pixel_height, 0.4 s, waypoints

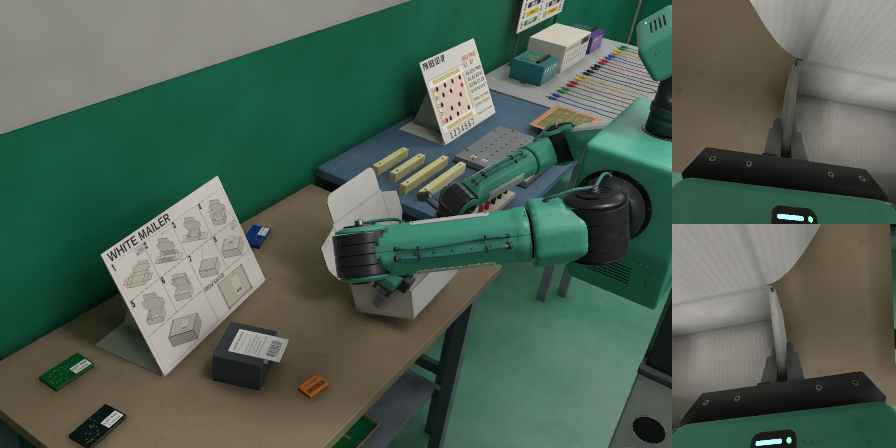R 338 1088 1649, -24 96 17, 55 -2 84, 8. L 206 1090 1443, -25 95 17, 55 -1 84, 8. Base. Camera 1152, 5 52 85, 100 -9 0

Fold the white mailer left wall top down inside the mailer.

R423260048513498523492 L376305043514499523492 B500500500
